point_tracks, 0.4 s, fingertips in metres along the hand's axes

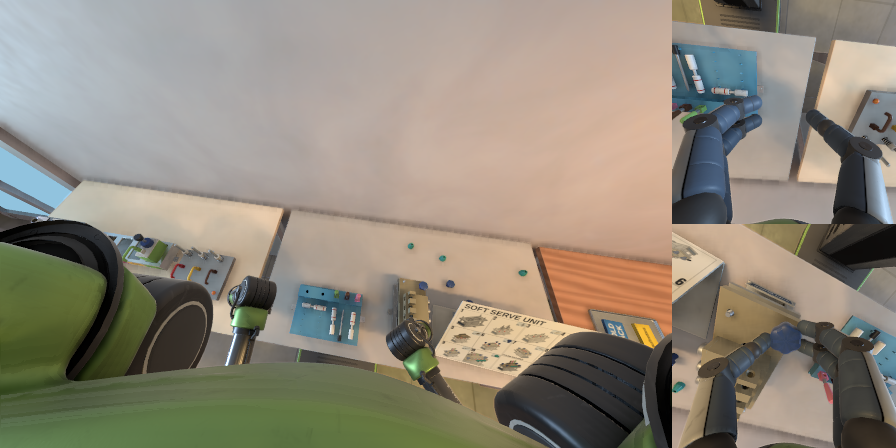R 246 393 779, 1 52 85, -94 30 -18, 25, tips 0 -21 145, 12 23 147, -12 21 146. L -263 274 749, 0 51 86, -99 -14 9, 48, tips 0 33 145, 12 -32 146, -12 -32 147. Base. Camera 1022, 0 -51 -86
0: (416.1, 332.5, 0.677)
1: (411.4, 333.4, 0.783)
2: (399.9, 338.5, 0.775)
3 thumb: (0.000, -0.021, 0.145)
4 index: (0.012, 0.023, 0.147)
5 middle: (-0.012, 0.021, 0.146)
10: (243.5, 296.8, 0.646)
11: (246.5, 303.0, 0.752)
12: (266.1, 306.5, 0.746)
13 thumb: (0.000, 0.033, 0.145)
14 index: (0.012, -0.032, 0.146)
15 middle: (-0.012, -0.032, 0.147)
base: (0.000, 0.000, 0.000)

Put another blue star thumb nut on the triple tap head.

0: (415.5, 332.0, 0.683)
1: (409.0, 334.1, 0.788)
2: (401.4, 337.5, 0.782)
3 thumb: (0.000, -0.013, 0.143)
4 index: (0.012, 0.014, 0.144)
5 middle: (-0.012, 0.016, 0.145)
10: (243.6, 296.8, 0.646)
11: (246.6, 303.0, 0.752)
12: (266.1, 306.5, 0.746)
